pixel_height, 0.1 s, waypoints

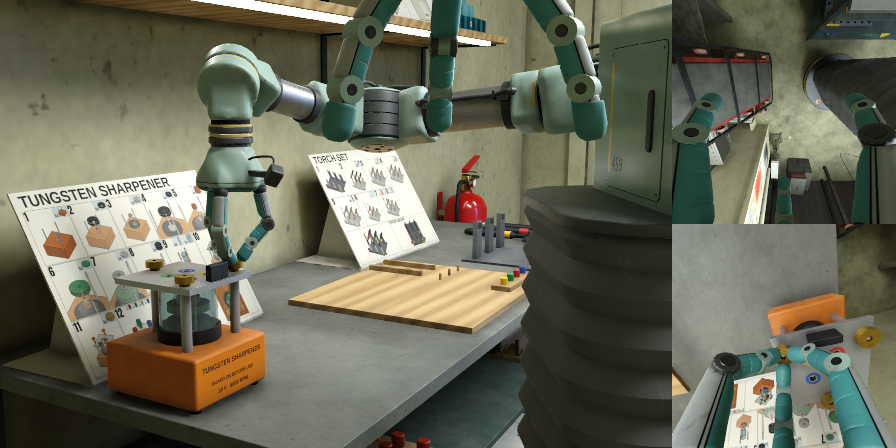R -143 210 1054, -1 100 0, -97 -1 -26, 11, tips 0 -13 144, 13 5 145, -12 7 145. L 74 11 489, 0 100 0, 2 0 100, 142, tips 0 82 147, 71 -41 147, -71 -41 147. Base. Camera 397, 0 16 99, 100 0 0

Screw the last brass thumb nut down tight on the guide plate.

R233254185500500499519t500490503i507506502m492506502 L453116386 B500500500
